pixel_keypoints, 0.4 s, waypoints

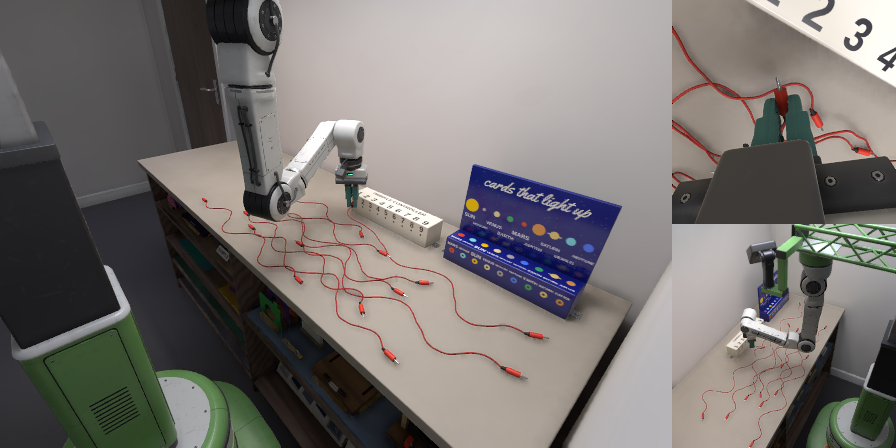R 53 -70 1121, 5 87 49, 98 5 -19, 10. Base. Camera 576, 0 -87 -50

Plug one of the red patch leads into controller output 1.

R508412512506463512512465510
